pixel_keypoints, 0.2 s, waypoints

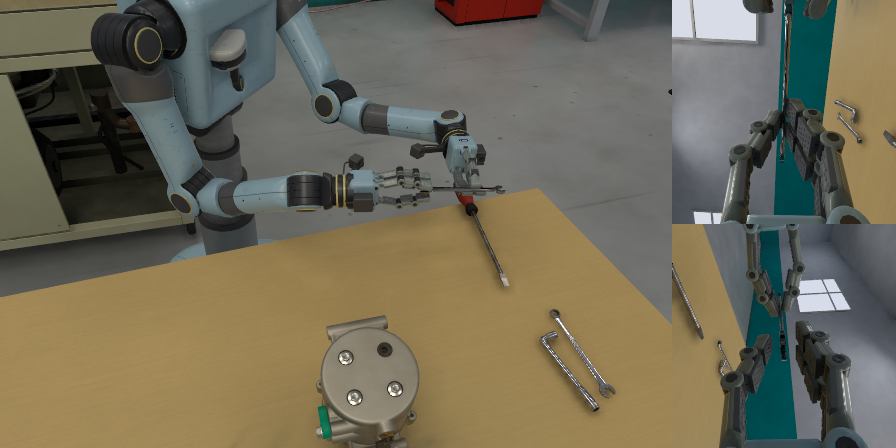R 171 -66 1050, 100 -2 -2, -3 -75 -66, 24. L 266 -69 1058, 3 63 -78, -1 78 63, 4. Camera 824, 1 -76 -65

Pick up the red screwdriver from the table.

R509449500570459504572431504 L623395501634450500635438503
